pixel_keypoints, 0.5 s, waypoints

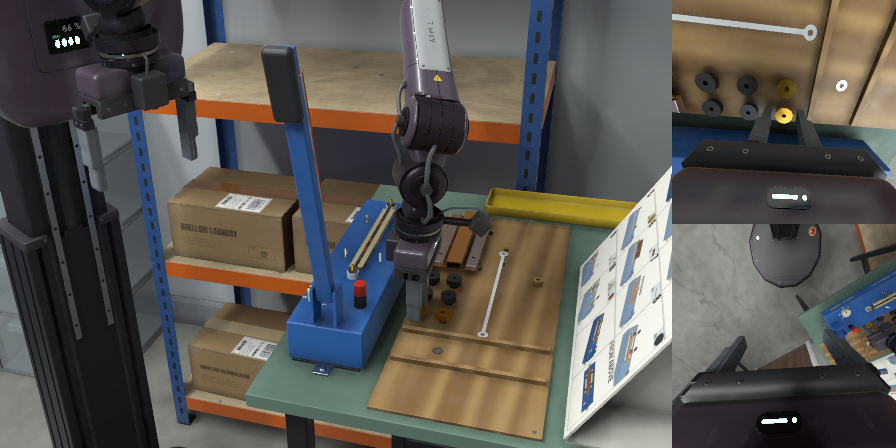R -221 -70 914, 3 89 46, 72 -34 60, 110. L 122 120 1178, 3 89 46, -31 45 -84, 34. Base. Camera 676, -3 -89 -46

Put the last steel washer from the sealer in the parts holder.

R295257500260434500356385500 L550430475547552481554532471 B500500500
